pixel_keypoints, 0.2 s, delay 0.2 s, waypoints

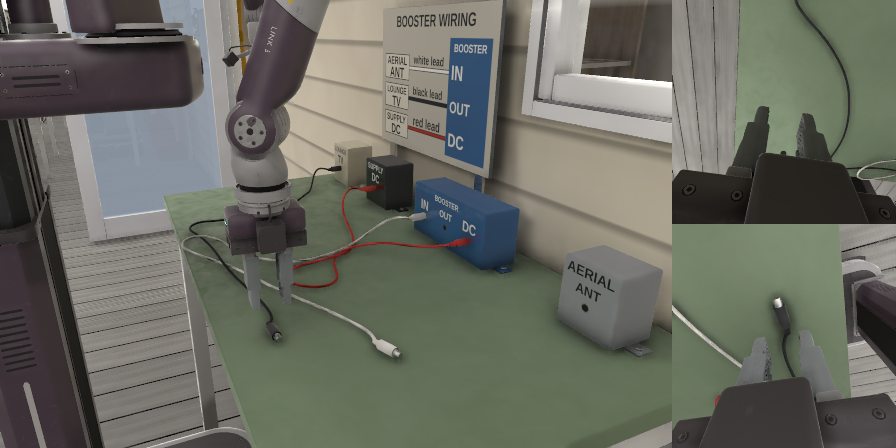R -88 93 701, 1 93 36, -95 13 -30, 30. L -159 -262 1263, 2 93 36, 38 32 -87, 30. Base. Camera 1145, -2 -94 -35

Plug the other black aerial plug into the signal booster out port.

R428498496453619498416630495 L429258501436338501430333501 B500501500
